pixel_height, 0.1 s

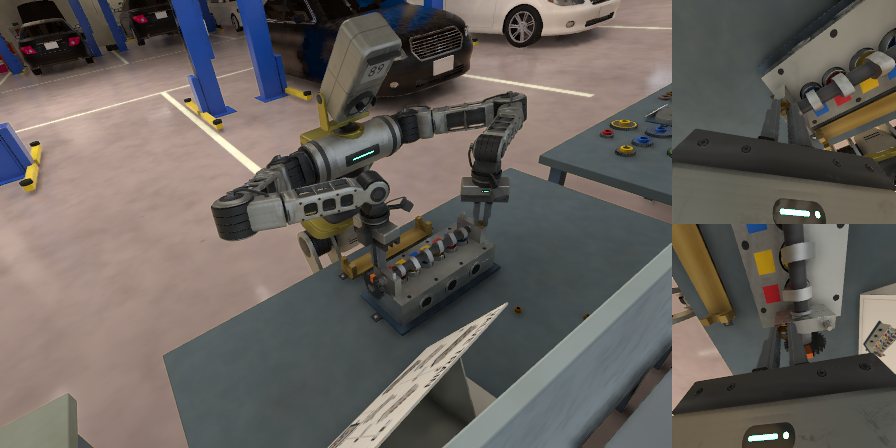R 24 604 681, 0 100 0, 59 0 -81, 12. L 308 604 798, 0 100 0, -97 0 25, 12. Base. Camera 758, -8 57 82, 99 14 0

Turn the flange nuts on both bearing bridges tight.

R378260154500543500488 L480220154501543500488
